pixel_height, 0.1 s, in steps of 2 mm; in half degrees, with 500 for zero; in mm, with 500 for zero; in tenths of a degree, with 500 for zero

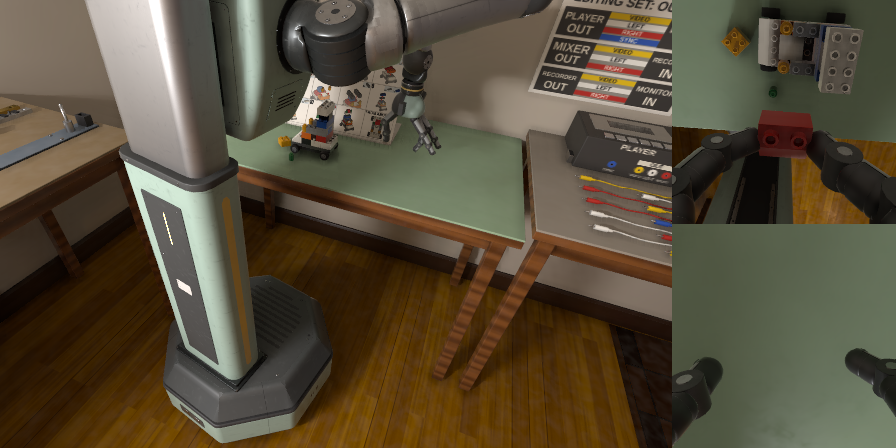R 225 483 1001, 0 100 0, 85 0 -53, 76, tips 0 -48 145, 23 103 129, 0 46 146, -23 103 129. L -62 298 1036, -1 100 1, 93 1 -36, 25, tips 0 22 144, 23 -86 142, 0 -20 146, -23 -82 144. Base. Camera 1299, 4 63 78, 100 -7 0

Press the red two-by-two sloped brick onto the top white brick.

R400141408500500500501t500500500i500500500m500501500r500500500 L308062504500540500485t500475489i500500500m500537481r500500500 B500500500
